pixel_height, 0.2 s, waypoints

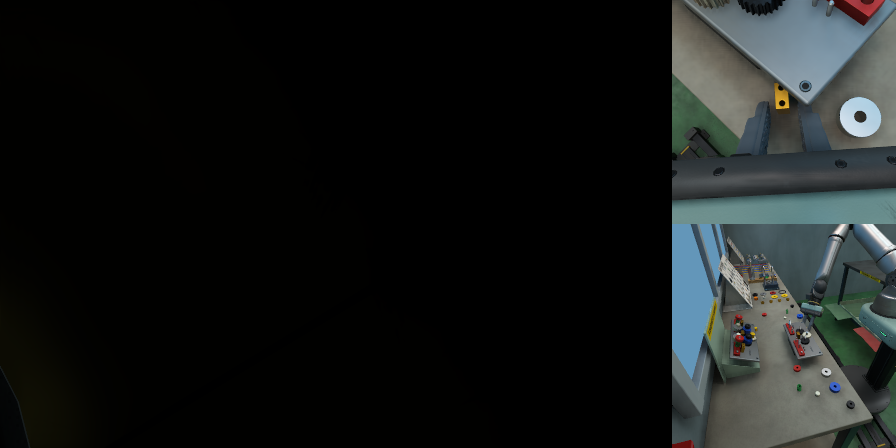R 44 328 356, -30 76 57, 88 0 47, 26. Base. Camera 345, 0 39 92, 100 1 0

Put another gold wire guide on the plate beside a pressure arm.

R374356017500500499500 B500500500
